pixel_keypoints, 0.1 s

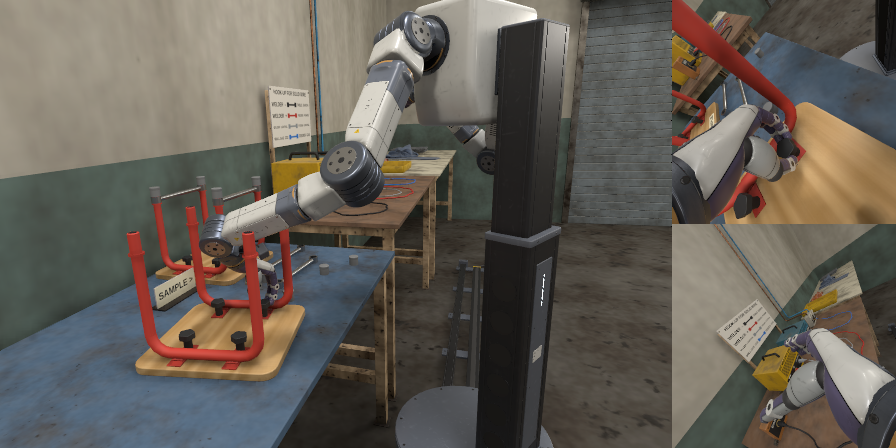R 172 -472 1561, -89 19 41, 33 -35 87, 96, tips 15 -12 123, 21 106 124, 4 106 125, -13 107 122, -28 104 102. L -177 191 995, 3 97 25, -50 23 -84, 24, tips 16 -27 124, 23 -66 125, 6 -67 125, -9 -40 59, -21 -40 54. Base. Camera 1201, -4 -97 -25

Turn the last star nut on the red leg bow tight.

R574299500 L423545499421617511432613489t500483495i499507498m500507498r499499498l500499498
